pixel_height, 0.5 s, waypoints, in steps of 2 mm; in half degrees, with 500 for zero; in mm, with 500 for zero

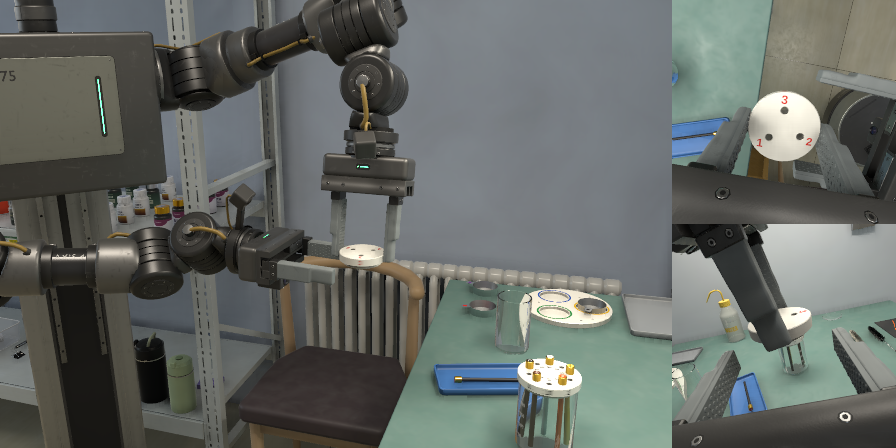R -2 284 773, 93 4 -36, -36 -3 -93, 84. L 30 261 764, -9 98 -19, -93 -1 36, 59. Camera 1349, -1 28 96, 100 2 0

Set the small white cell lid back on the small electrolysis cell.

R285257533500500500500 L430230548495467500490
